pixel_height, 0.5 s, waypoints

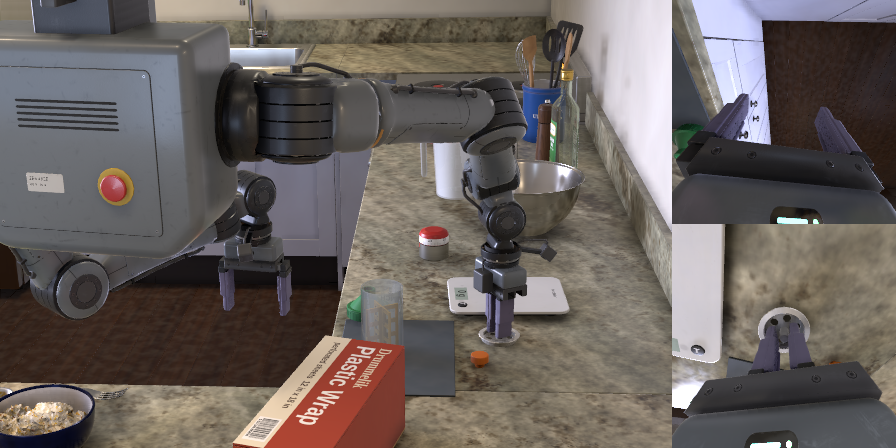R 266 837 1807, 0 100 0, 42 0 -91, 18. L -163 793 1834, 0 100 0, -97 0 26, 94. Camera 861, -1 33 94, 100 3 0

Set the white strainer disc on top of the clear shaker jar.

R498321033500500500482 L255303068
